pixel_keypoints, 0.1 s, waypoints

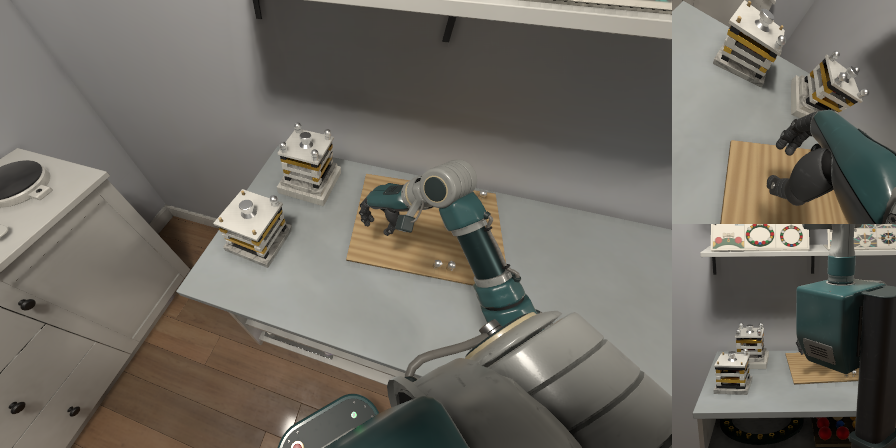R 101 3 665, 0 59 80, -78 -50 38, 35, tips 15 22 125, 23 72 125, 6 72 125, -10 40 66, -21 39 60. Base. Head -26 54. Camera 673, 0 -59 -81

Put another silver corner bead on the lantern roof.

R584473509584531504563510511t500500500i500501500m500500500r500500500l500500500 B500500500 E501500
